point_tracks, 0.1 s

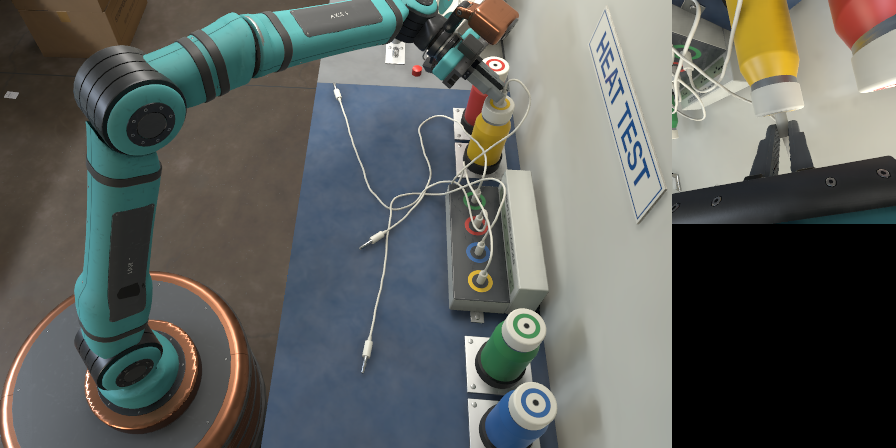R 308 -251 1016, 76 65 3, 57 -68 45, 12. Camera 906, -1 -56 -83
0: (450.1, 48.6, 1.013)
1: (494.0, 95.4, 1.009)
2: (501.5, 85.6, 1.023)

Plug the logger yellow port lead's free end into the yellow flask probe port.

0: (451.0, 48.3, 1.012)
1: (492.8, 98.0, 1.005)
2: (504.1, 82.9, 1.027)
